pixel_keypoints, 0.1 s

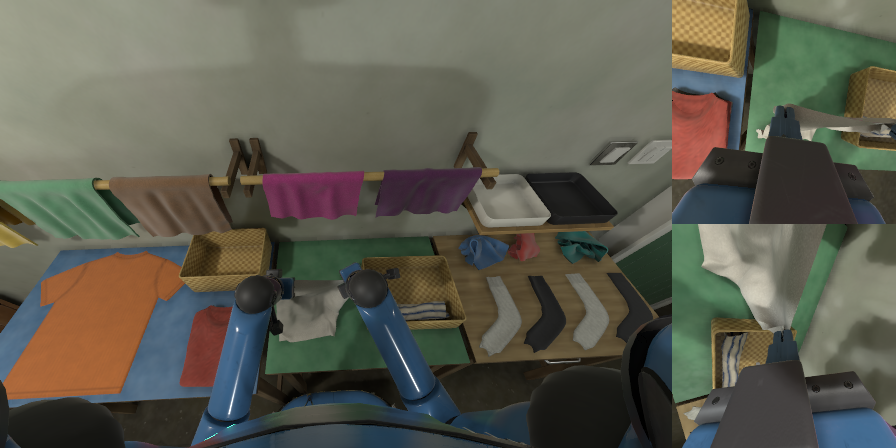R 42 163 733, -10 16 98, -46 -88 10, 2. L -147 173 732, 5 15 99, 100 -4 -5, 2. Base. Head -3 52. Camera 1684, 0 -62 -78

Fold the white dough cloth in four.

R521589499514587500513581499 L434597494448589496444590495 B500500500
